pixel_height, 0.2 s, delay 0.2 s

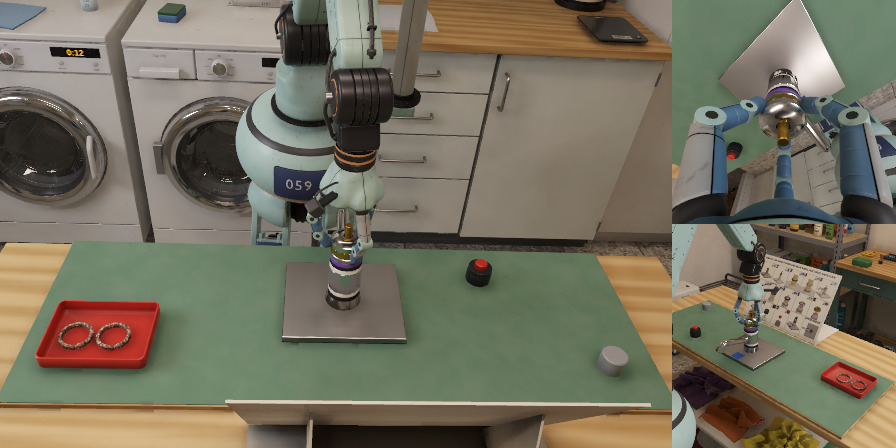R 50 616 743, -1 100 0, -38 0 92, 46, tips 0 -32 147, 27 15 146, -27 15 146. Base. Camera 764, 3 62 79, 100 -5 0

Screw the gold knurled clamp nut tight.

R347241148501449499513t500494500i507504500m494504500 B500500500
